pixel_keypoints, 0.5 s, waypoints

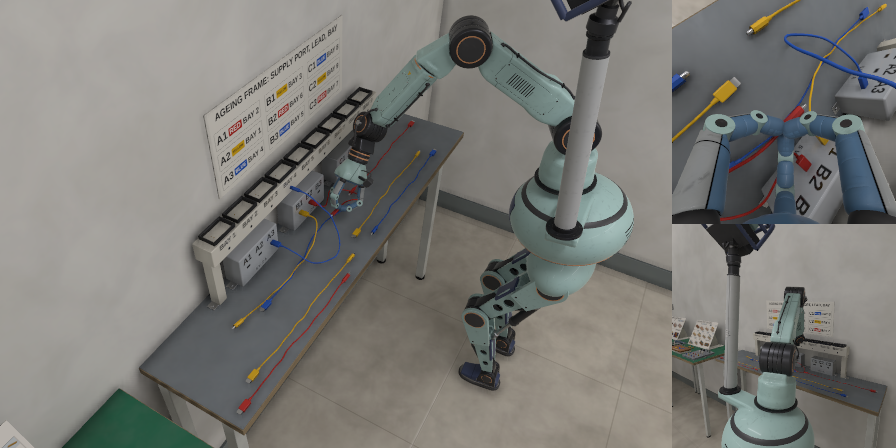R 6 -42 1637, -36 91 22, -93 -35 -8, 1, tips 0 -8 133, 6 4 130, -8 7 133. Base. Camera 1178, 0 -72 -69

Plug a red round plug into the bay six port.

R539411497511458495509453498t500511492i490493492m514490488 B500500500
